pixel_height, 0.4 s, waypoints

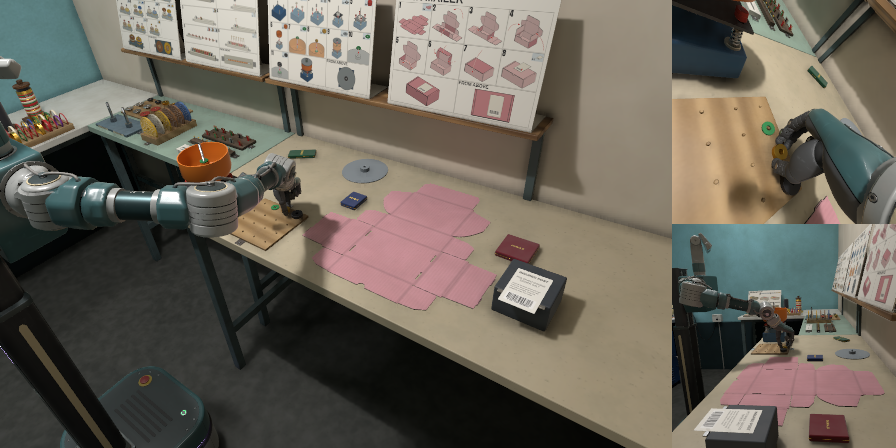R -227 810 1184, 0 100 1, -7 -1 100, 20, tips 15 28 124, 24 64 126, 6 63 125, -10 40 66, -22 39 60. Base. Camera 834, -6 60 80, 100 9 0

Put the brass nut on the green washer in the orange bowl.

R284205030500500500483t501511497i499496498m500495499r500500495l501500497
